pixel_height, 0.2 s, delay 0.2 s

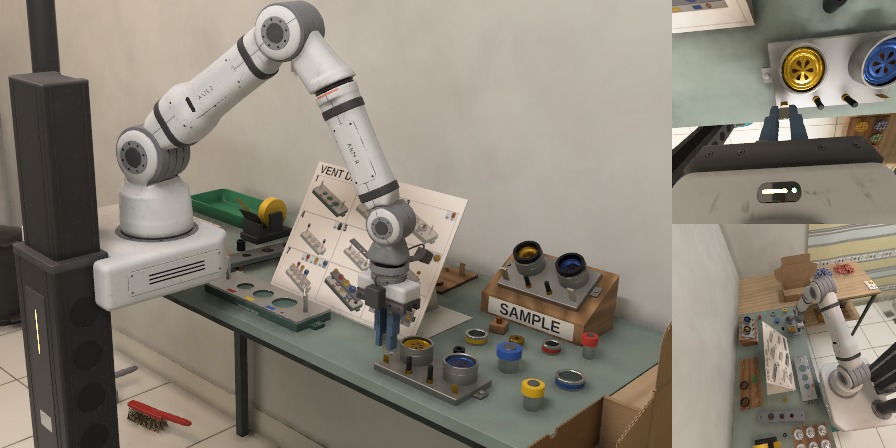R 101 681 1446, 0 100 0, 71 1 -70, 14. Base. Camera 740, 0 30 95, 100 -2 0

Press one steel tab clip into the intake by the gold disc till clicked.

R386341055500500500486 B500500500
